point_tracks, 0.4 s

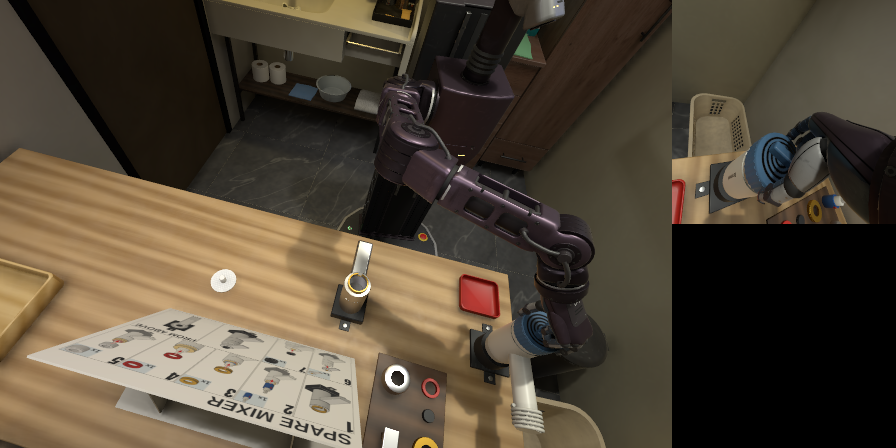R 363 189 528, -10 56 82, 53 73 -43, 45, tips 12 -1 105, 13 76 105, 5 38 54, -8 36 48, -18 34 44. Base. Camera 693, 10 -56 -82
0: (597.2, 308.5, 0.430)
1: (526.7, 314.9, 0.543)
2: (557.2, 347.6, 0.514)
3: (0.012, -0.001, 0.105)
4: (0.013, 0.076, 0.105)
5: (0.005, 0.038, 0.054)
6: (-0.008, 0.036, 0.048)
7: (-0.018, 0.034, 0.044)
base: (0.000, 0.000, 0.000)

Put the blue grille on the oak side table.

0: (601.0, 306.5, 0.424)
1: (532.4, 317.0, 0.533)
2: (556.2, 342.4, 0.511)
3: (0.015, 0.038, 0.100)
4: (0.016, 0.037, 0.098)
5: (0.005, 0.038, 0.053)
7: (-0.018, 0.035, 0.043)
